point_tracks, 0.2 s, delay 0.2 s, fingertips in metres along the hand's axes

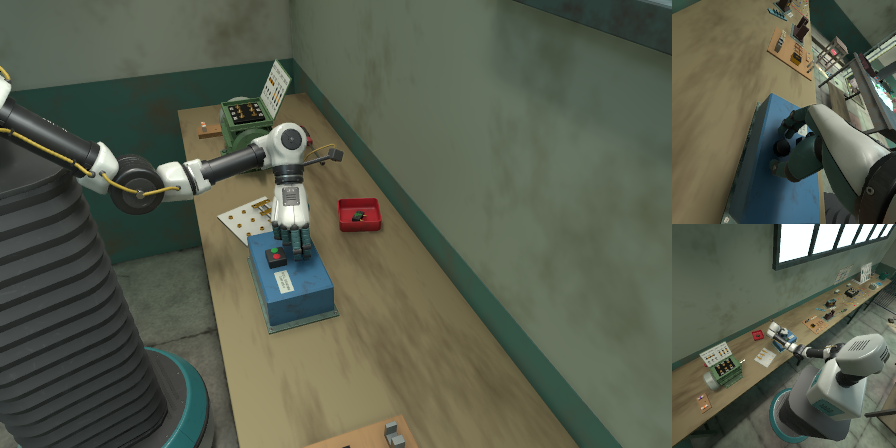R -74 48 1022, 2 80 60, 10 59 -80, 44, tips 15 17 124, 24 76 125, 6 76 125, -10 41 65, -21 40 57. Base. Camera 747, -1 -80 -60
0: (296.7, 198.9, 0.950)
1: (300.1, 236.2, 1.047)
2: (301.2, 255.0, 0.996)
3 thumb: (0.015, 0.017, 0.124)
4 index: (0.024, 0.076, 0.125)
5 middle: (0.006, 0.076, 0.125)
6 ring: (-0.010, 0.041, 0.065)
7 little: (-0.021, 0.040, 0.057)
base: (0.000, 0.000, 0.000)

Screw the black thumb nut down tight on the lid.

0: (296.5, 196.0, 0.947)
1: (299.4, 234.1, 1.044)
2: (301.3, 252.5, 0.993)
3 thumb: (0.014, 0.017, 0.125)
5 middle: (0.007, 0.077, 0.125)
7 little: (-0.021, 0.040, 0.059)
